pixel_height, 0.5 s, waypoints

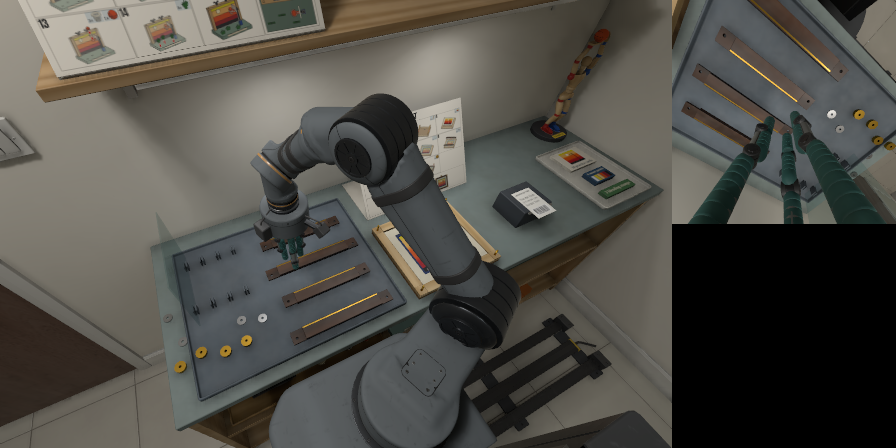R -107 678 454, 0 100 0, 27 0 -96, 30. Base. Head -26 50. Camera 826, 0 77 64, 100 0 0

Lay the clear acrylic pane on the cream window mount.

R216289183499444500500 B500500500 E500500
